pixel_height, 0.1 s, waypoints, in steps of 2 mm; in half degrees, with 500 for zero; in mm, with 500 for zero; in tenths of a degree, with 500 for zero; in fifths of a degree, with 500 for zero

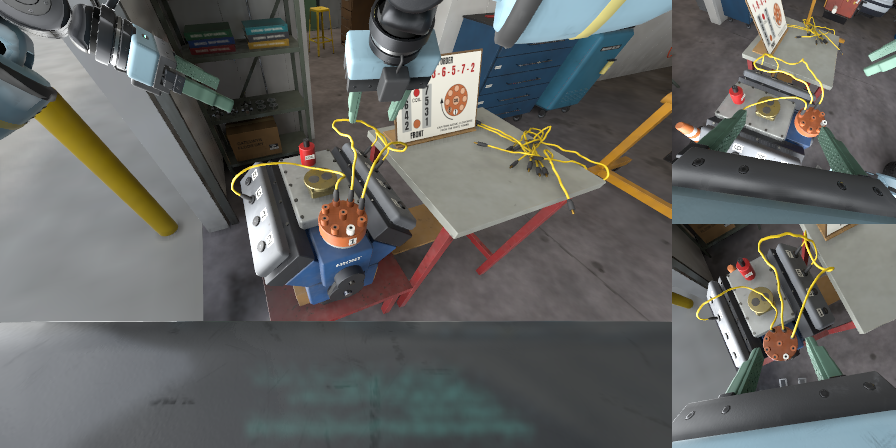R 64 186 390, -5 90 44, 99 0 12, 60. L -218 174 446, 67 63 39, 50 1 -86, 100. Base. Head 0 52. Camera 1416, 0 79 62, 100 0 0

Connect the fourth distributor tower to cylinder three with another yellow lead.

R373112614501500499500 L217091621500499500500 B502495499 E502501
